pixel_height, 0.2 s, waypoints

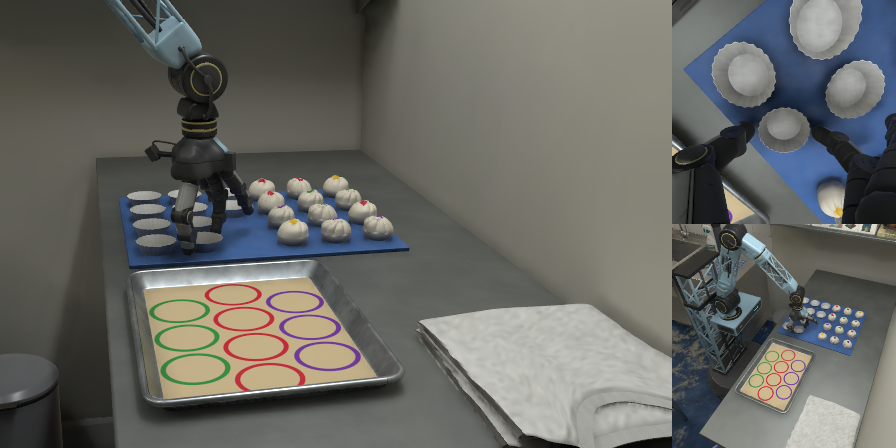R -221 485 1470, 1 100 2, 34 -3 94, 75, tips 0 -51 176, 30 123 158, 0 48 178, -30 123 158. Base. Camera 523, 1 30 95, 100 -3 0

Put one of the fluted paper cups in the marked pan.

R202232037500500500498t500501500i500501500m500498500r500501500 B500500500
